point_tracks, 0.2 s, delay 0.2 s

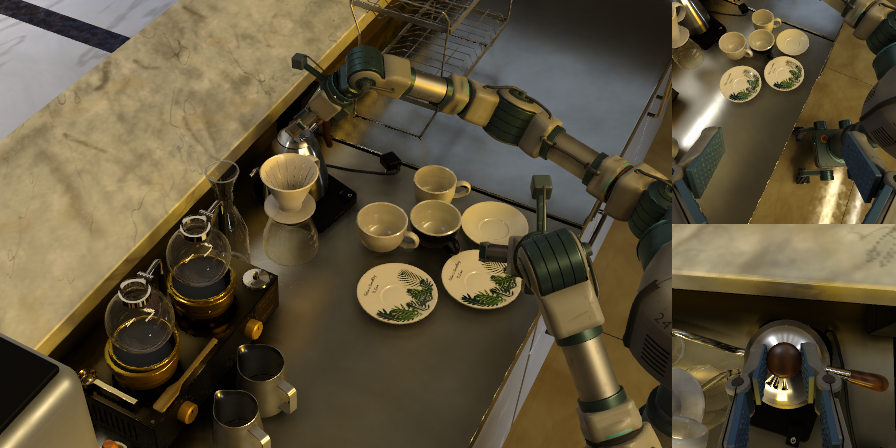R -77 -199 1946, -60 41 69, 36 -64 68, 28. L 264 42 1356, 4 -2 100, 100 7 -4, 96. Base. Camera 2286, 2 -72 -70
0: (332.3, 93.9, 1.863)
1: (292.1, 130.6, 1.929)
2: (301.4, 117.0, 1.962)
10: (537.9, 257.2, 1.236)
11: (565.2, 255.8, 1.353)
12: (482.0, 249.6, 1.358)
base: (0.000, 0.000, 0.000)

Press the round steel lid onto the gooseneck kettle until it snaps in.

0: (332.4, 99.8, 1.873)
1: (295.1, 132.3, 1.949)
2: (299.0, 126.5, 1.963)
10: (538.1, 257.4, 1.235)
11: (565.4, 256.0, 1.353)
12: (482.1, 249.8, 1.358)
